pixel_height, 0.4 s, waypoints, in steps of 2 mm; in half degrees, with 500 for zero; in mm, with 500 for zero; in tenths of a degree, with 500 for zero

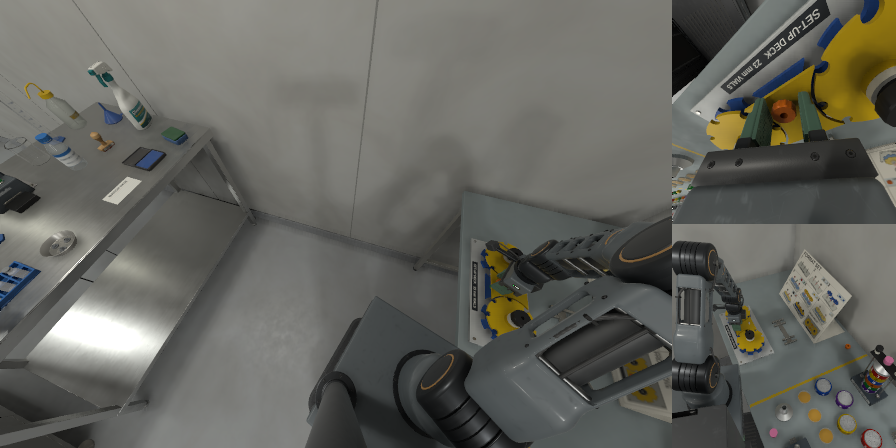R 502 671 196, -1 100 0, 69 0 72, 35. Base. Camera 1600, 0 86 52, 100 0 0

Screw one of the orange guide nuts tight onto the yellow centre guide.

R502282465501386499480 B500500500
